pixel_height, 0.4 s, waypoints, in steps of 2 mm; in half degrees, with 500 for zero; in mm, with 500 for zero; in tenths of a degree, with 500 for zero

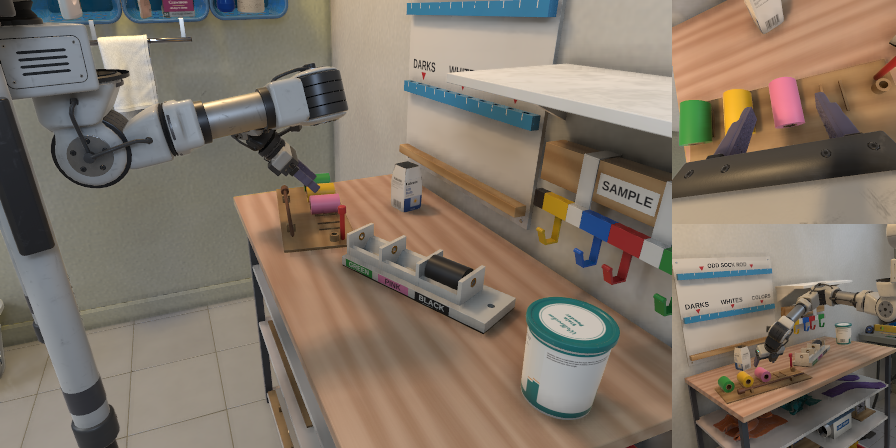R -70 408 1149, 69 71 11, 15 0 -99, 75. Base. Camera 1307, -1 42 91, 100 3 0

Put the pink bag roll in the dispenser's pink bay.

R313183445500499500500
